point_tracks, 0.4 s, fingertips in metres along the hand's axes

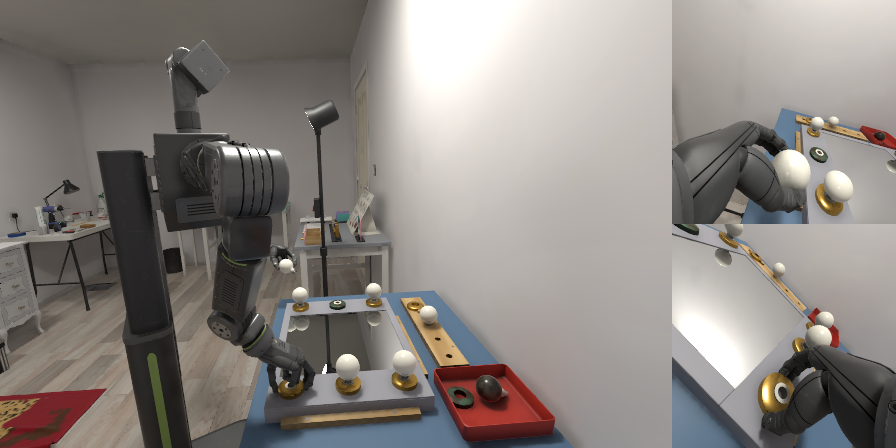R -97 337 654, 3 98 20, 99 -6 15, 48, tips 12 10 105, 20 71 105, 5 71 105, -9 36 47, -18 35 42. L -175 146 1101, 42 69 -58, -87 13 -47, 43, tips 12 -10 104, 20 -65 105, 5 -65 105, -8 -36 47, -18 -35 43. Base. Camera 506, -4 -98 -20
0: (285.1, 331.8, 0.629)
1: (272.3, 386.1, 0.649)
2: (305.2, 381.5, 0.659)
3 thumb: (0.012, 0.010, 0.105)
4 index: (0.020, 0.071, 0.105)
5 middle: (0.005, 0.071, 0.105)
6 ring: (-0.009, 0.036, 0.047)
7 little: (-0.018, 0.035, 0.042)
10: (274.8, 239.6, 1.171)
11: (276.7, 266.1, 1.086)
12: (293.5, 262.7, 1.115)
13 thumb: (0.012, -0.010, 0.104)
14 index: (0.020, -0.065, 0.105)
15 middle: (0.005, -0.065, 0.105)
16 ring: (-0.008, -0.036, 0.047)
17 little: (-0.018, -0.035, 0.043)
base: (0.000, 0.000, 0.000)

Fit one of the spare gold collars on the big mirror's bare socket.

0: (285.1, 328.7, 0.629)
1: (270.0, 383.3, 0.648)
2: (307.3, 378.4, 0.659)
3 thumb: (0.012, 0.004, 0.105)
4 index: (0.020, 0.076, 0.105)
5 middle: (0.005, 0.077, 0.105)
7 little: (-0.018, 0.035, 0.043)
10: (274.8, 239.6, 1.171)
11: (278.7, 265.7, 1.089)
12: (291.6, 263.1, 1.112)
13 thumb: (0.013, -0.030, 0.101)
14 index: (0.019, -0.056, 0.104)
15 middle: (0.005, -0.056, 0.102)
16 ring: (-0.009, -0.036, 0.047)
17 little: (-0.018, -0.034, 0.043)
